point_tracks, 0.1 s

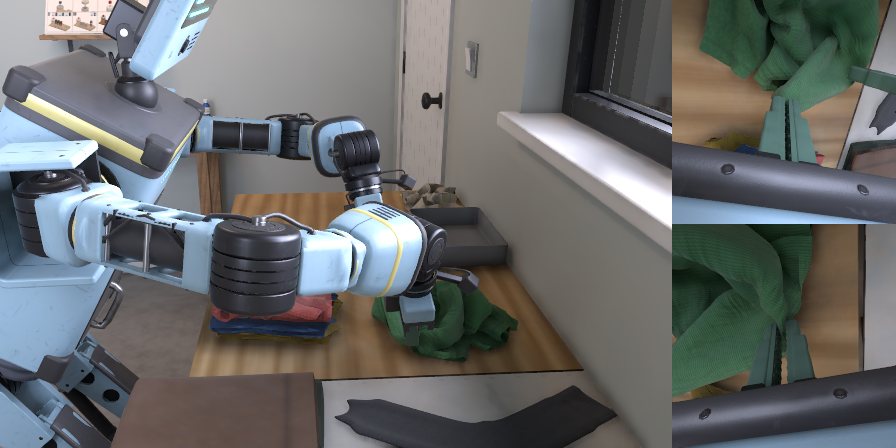R 125 185 1086, 4 77 64, 8 64 -77, 7. L 81 67 1201, 21 98 -1, -2 0 -100, 2. Base. Camera 602, 0 -93 -36
0: (412.5, 283.3, 1.009)
1: (408.8, 328.0, 1.096)
2: (411.6, 340.5, 1.076)
10: (365.5, 196.0, 1.202)
11: (379.4, 259.9, 1.190)
12: (378.8, 259.3, 1.212)
base: (0.000, 0.000, 0.000)

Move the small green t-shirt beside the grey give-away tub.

0: (411.7, 283.1, 1.012)
1: (407.7, 327.2, 1.101)
2: (411.5, 343.9, 1.071)
10: (364.8, 196.2, 1.205)
11: (378.7, 259.9, 1.193)
12: (378.2, 259.4, 1.213)
